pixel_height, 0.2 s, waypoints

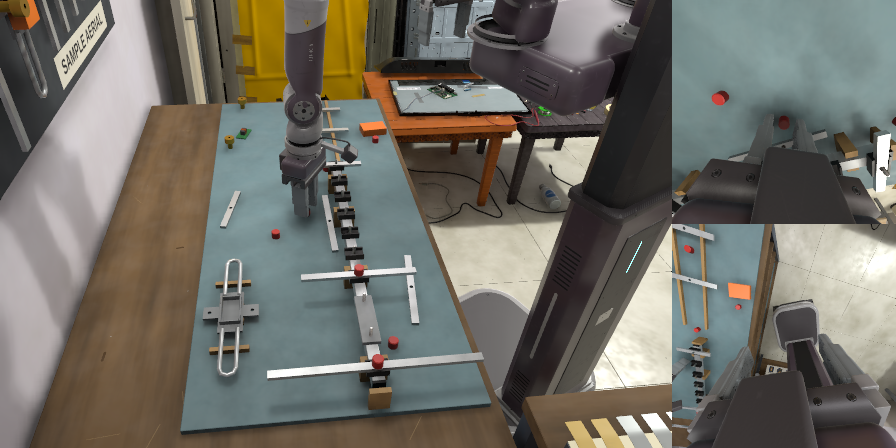R 246 407 1188, 0 100 0, 85 0 53, 94. L -49 633 847, 1 100 0, 40 -1 92, 30. Base. Camera 667, 1 63 78, 100 -2 0

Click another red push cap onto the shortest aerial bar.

R441034260500500500500 L305208022500500500470 B500500499
